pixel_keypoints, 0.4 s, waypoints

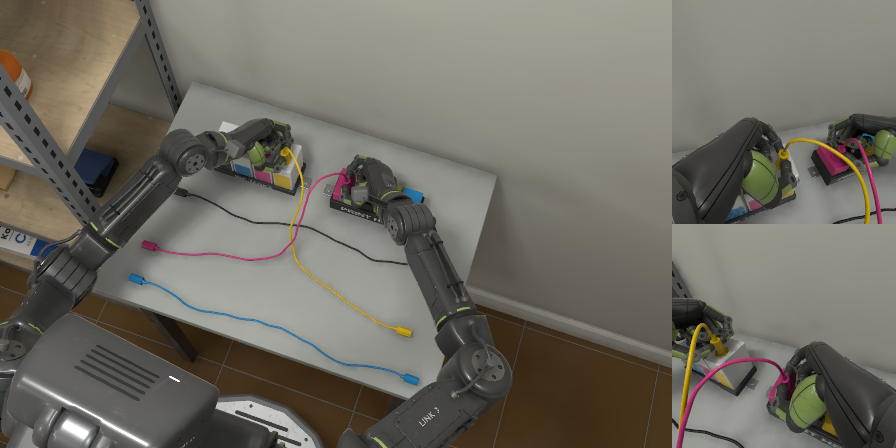R 16 -75 1445, -63 13 77, 21 -92 33, 3, tips 21 35 104, 19 61 107, 6 45 63, -10 43 56, -22 42 51. L -93 -125 1426, 62 46 64, -35 89 -30, 3, tips 20 -35 104, 19 -61 106, 6 -45 63, -10 -43 56, -22 -42 51. Base. Camera 1378, 1 -38 -93

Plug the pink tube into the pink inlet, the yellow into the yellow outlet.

R548426503506449503507438502t500523484i506471480m500500500r500501499l500500500 L408352503450410503453399502t501476484i506528481m500499499r500500500l501501501 B500500500
